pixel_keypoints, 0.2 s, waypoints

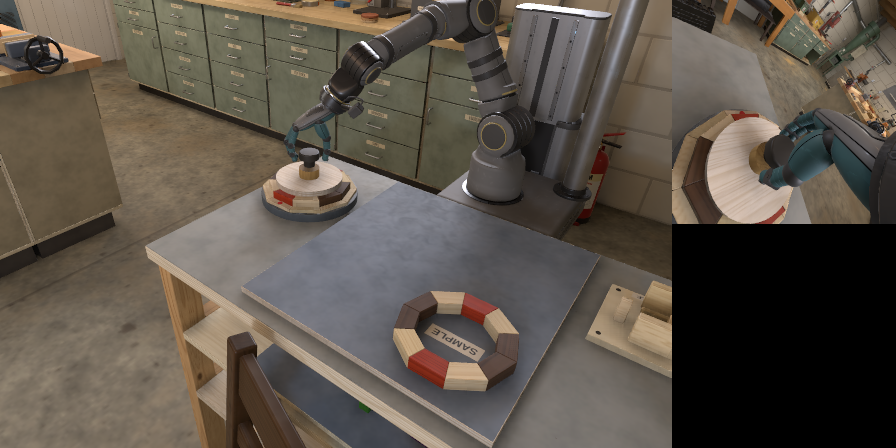R -56 -144 1013, 1 83 55, -100 -2 4, 51, tips 13 7 105, 17 71 105, 3 70 105. Base. Camera 535, 1 -84 -55

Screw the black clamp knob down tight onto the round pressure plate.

R472311498487388517457401477t500501500i500501500m500500500 B500500500
